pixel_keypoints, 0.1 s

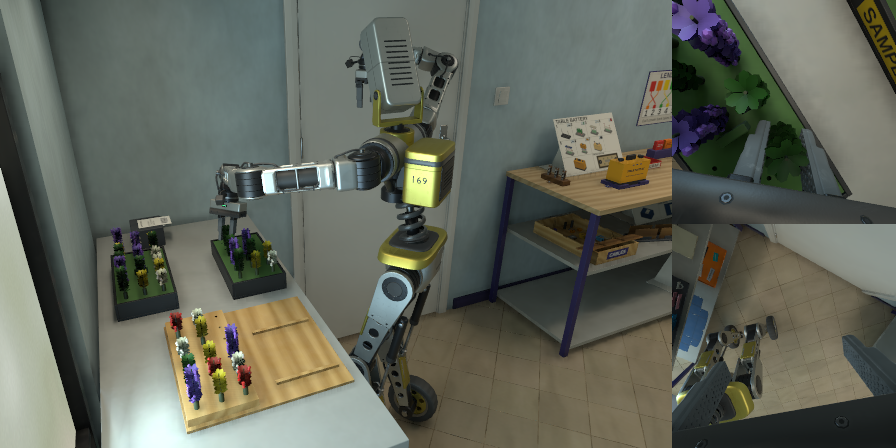R 115 -462 1902, 0 91 41, 45 -37 81, 110. L -356 43 1641, -10 98 17, -93 -15 33, 28. Base. Camera 839, 0 -91 -41

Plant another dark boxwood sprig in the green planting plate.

L393467501385519500396522503 B500500500
